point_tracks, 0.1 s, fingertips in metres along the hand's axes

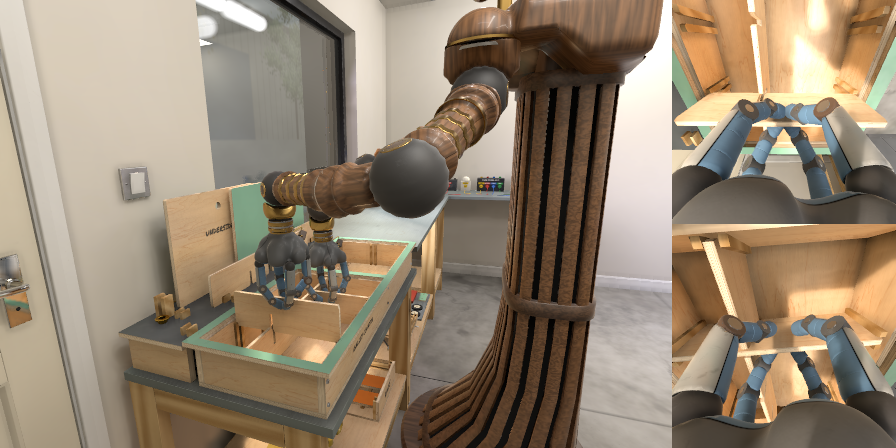R -25 226 1150, 7 98 19, 33 15 -93, 36, tips 0 -28 179, 28 0 178, 0 28 179, -26 0 179. L -125 193 912, 3 98 21, 91 -11 39, 8, tips 0 14 176, 12 3 176, -2 -14 176, -13 -3 176. Base. Camera 452, -3 -98 -22
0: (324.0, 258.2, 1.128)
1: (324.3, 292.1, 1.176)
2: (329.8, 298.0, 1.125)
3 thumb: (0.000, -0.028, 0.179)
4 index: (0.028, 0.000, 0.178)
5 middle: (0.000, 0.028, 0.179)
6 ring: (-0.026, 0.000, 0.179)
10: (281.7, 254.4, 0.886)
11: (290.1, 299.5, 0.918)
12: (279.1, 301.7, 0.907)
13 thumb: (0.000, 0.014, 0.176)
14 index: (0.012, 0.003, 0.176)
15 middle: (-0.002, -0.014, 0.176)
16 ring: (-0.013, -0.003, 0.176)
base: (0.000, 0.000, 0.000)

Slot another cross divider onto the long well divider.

0: (321.4, 258.3, 1.130)
1: (322.2, 292.0, 1.178)
2: (327.4, 298.0, 1.127)
3 thumb: (0.000, -0.028, 0.178)
5 middle: (0.000, 0.028, 0.178)
6 ring: (-0.051, -0.008, 0.184)
10: (281.8, 257.6, 0.888)
11: (288.5, 302.9, 0.917)
12: (280.8, 304.5, 0.909)
13 thumb: (-0.003, -0.010, 0.158)
14 index: (-0.018, -0.019, 0.153)
15 middle: (0.011, 0.020, 0.149)
16 ring: (0.020, 0.018, 0.149)
